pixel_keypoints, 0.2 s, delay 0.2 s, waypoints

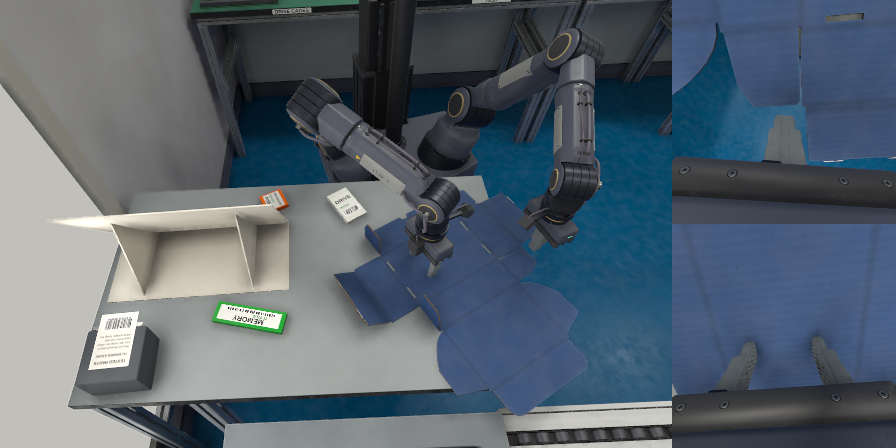R 205 87 1012, 4 59 81, 51 69 -52, 60. L 475 49 1023, 4 59 81, -37 -74 56, 0. Base. Camera 891, -4 -59 -81

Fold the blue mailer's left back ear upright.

R591513511573537511596577507 L715484499693523501700537497 B500500500
